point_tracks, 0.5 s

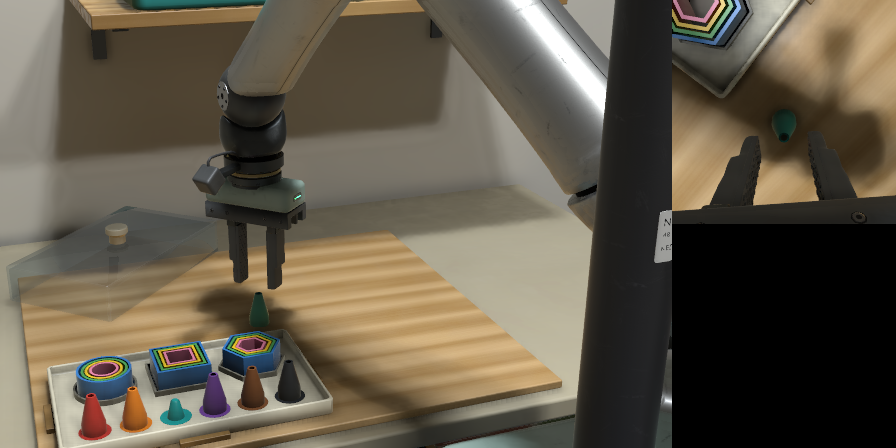R -95 61 1167, 0 94 34, -90 -15 40, 36. Base. Camera 537, 0 -94 -35
0: (253.6, 178.7, 1.126)
1: (277.0, 277.3, 1.156)
2: (236.7, 269.6, 1.179)
base: (0.000, 0.000, 0.000)

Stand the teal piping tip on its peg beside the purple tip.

0: (254.3, 196.6, 1.133)
1: (277.2, 294.1, 1.163)
2: (237.2, 286.0, 1.186)
